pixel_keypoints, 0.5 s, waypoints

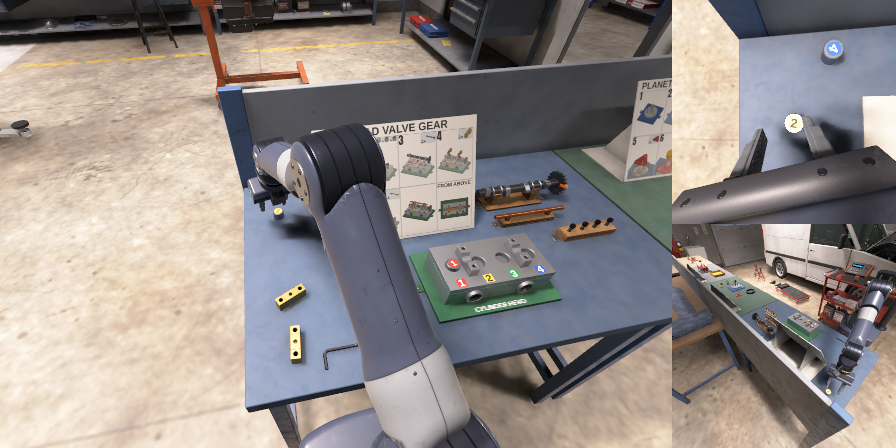R -172 -56 891, -18 39 90, 90 -31 31, 48. Base. Head -11 46. Camera 666, 0 -70 -72

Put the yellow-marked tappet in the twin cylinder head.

R442446540430482536453472535 B500500500
